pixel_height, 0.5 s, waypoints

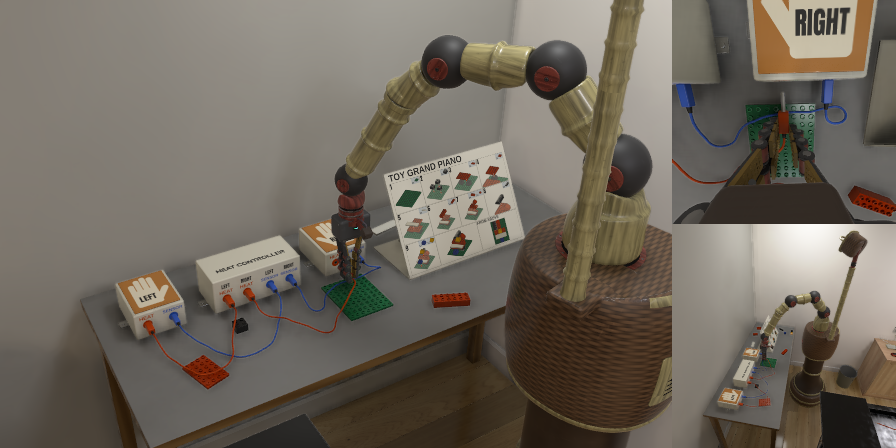R 33 1153 1639, 0 100 -1, 86 0 51, 15. Base. Camera 1207, 0 52 85, 100 0 0

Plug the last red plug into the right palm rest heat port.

R347269055500500500485 B500500500
